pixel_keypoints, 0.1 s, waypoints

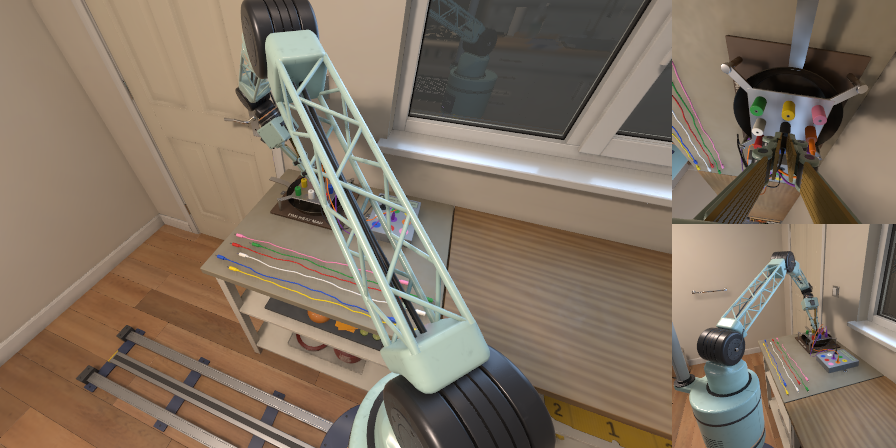R -95 -193 1083, 54 73 42, 35 -65 67, 10. Base. Camera 1560, 0 -71 -71

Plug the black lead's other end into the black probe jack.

R457390508474431512476426505 B500500500
